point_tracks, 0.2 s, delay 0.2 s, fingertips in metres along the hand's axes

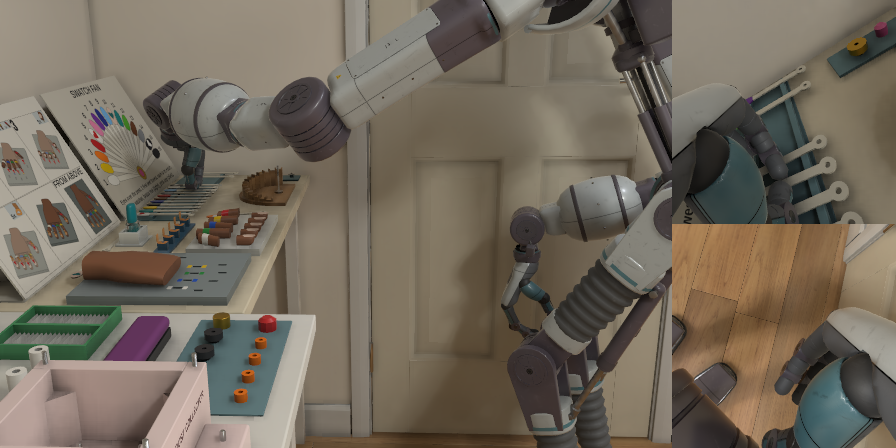R 499 250 1807, 60 80 -2, -71 54 46, 37, tips 21 29 153, 30 87 155, 6 87 154. L -339 -85 1793, 2 95 32, 1 32 -95, 0, tips 24 -46 133, 27 -70 135, 9 -54 90. Base. Camera 1204, -2 -96 -28
0: (511.0, 286.2, 1.810)
1: (550.8, 320.3, 1.794)
2: (531.1, 331.6, 1.820)
3 thumb: (0.021, 0.029, 0.153)
4 index: (0.030, 0.087, 0.155)
5 middle: (0.006, 0.087, 0.154)
10: (190.2, 138.5, 1.755)
11: (193.5, 188.7, 1.784)
12: (194.9, 186.4, 1.803)
13 thumb: (0.024, -0.046, 0.133)
14 index: (0.027, -0.070, 0.135)
15 middle: (0.009, -0.054, 0.090)
base: (0.000, 0.000, 0.000)

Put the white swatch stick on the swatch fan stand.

0: (511.0, 286.2, 1.810)
1: (550.8, 320.3, 1.794)
2: (531.2, 331.5, 1.820)
3 thumb: (0.022, 0.029, 0.153)
4 index: (0.030, 0.087, 0.154)
10: (190.1, 134.8, 1.753)
11: (193.4, 185.1, 1.781)
12: (194.8, 182.9, 1.800)
13 thumb: (0.024, -0.048, 0.132)
14 index: (0.028, -0.067, 0.134)
15 middle: (0.009, -0.054, 0.086)
